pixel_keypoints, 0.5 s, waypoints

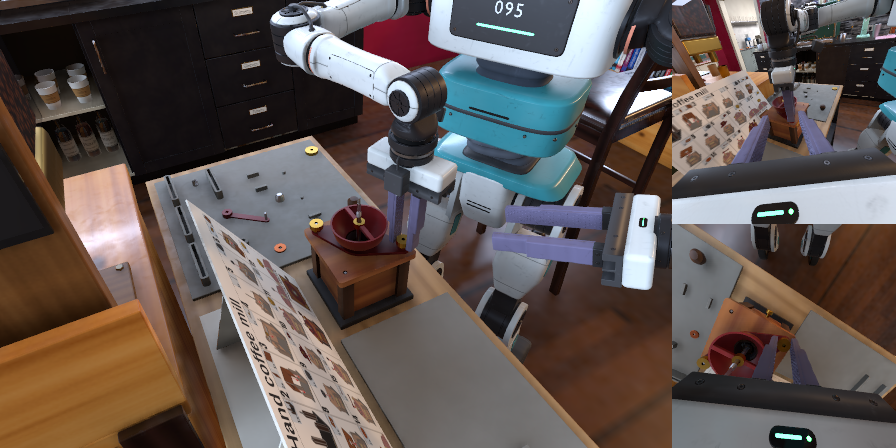R 115 24 757, 3 75 66, 76 41 -51, 24. L 238 5 613, -81 -9 58, 51 -58 64, 54. Base. Camera 1455, -3 -75 -66

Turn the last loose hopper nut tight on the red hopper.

R571434501567509503565530498 L771517500 B500500500
